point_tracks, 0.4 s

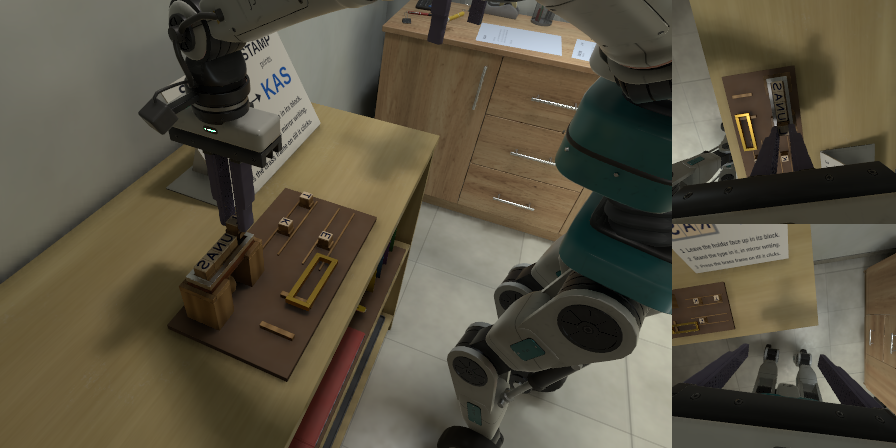R 205 -337 746, -5 73 68, 64 -50 59, 128. L -139 -9 614, -5 74 68, -92 -30 26, 18. Base. Camera 545, 5 -73 -68
0: (475.2, -58.6, 0.664)
1: (433.8, 34.8, 0.703)
2: (476.0, 14.5, 0.789)
10: (225.1, 142.7, 0.533)
11: (223.9, 212.6, 0.619)
12: (247.3, 220.7, 0.609)
base: (0.000, 0.000, 0.000)

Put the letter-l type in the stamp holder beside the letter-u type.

0: (475.3, -58.7, 0.665)
1: (433.8, 34.7, 0.703)
2: (476.0, 14.5, 0.789)
10: (225.2, 145.4, 0.535)
11: (225.7, 215.2, 0.620)
12: (245.3, 222.2, 0.612)
